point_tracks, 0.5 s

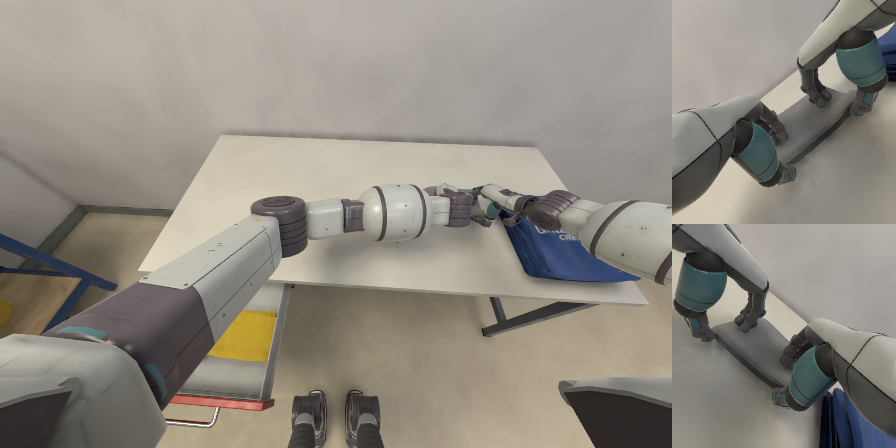R 513 -50 829, -5 39 92, -21 -91 37, 46, tips 22 25 153, 30 91 154, 6 91 154. L 376 -52 830, 7 39 92, -28 89 -36, 46, tips 21 -24 153, 30 -91 154, 6 -91 154. Base. Head 0 55. Camera 1489, 0 -57 -82
0: (496.7, 192.9, 0.719)
1: (477.6, 217.5, 0.817)
2: (469.8, 201.7, 0.841)
3: (0.022, 0.025, 0.153)
4: (0.030, 0.091, 0.154)
5: (0.006, 0.091, 0.154)
10: (449.6, 192.5, 0.720)
11: (435.4, 216.9, 0.819)
12: (437.5, 201.3, 0.842)
13: (0.021, -0.024, 0.153)
14: (0.030, -0.091, 0.154)
15: (0.006, -0.091, 0.154)
base: (0.000, 0.000, 0.000)
head: (0.001, 0.959)

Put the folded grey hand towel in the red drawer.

0: (497.3, 192.5, 0.716)
1: (478.3, 217.6, 0.813)
2: (470.3, 201.8, 0.839)
3: (0.021, 0.024, 0.153)
5: (0.006, 0.092, 0.155)
10: (450.1, 192.0, 0.717)
11: (435.9, 217.0, 0.815)
12: (437.9, 201.5, 0.839)
13: (0.022, -0.024, 0.153)
15: (0.006, -0.092, 0.154)
